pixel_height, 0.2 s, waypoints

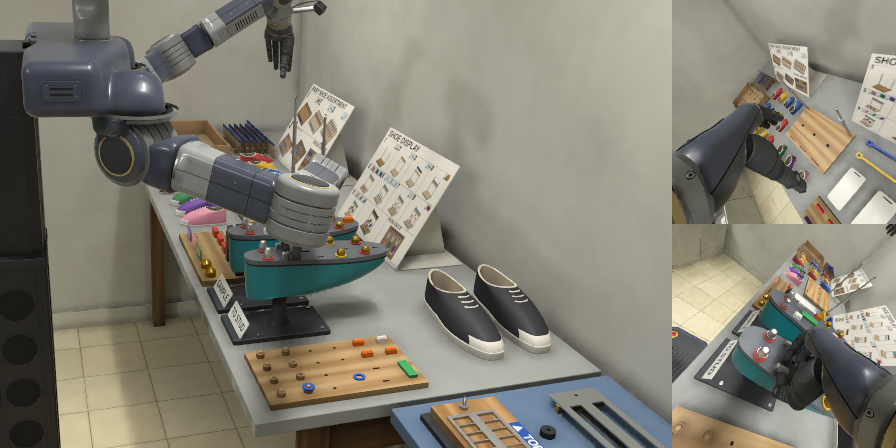R -60 599 1483, -5 100 3, -32 -4 95, 9, tips 17 30 107, 18 64 108, 7 43 69, -10 41 60, -22 40 55. L -115 325 2089, 0 100 0, -1 0 -100, 96, tips 15 12 123, 21 -106 124, 4 -106 125, -13 -107 122, -28 -104 102. Base. Camera 753, 2 33 94, 100 -6 0

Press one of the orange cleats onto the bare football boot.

R289255155500499500499t500501500i500500500m500501505r500499503l500500503 L283069429500500500500 B500500500
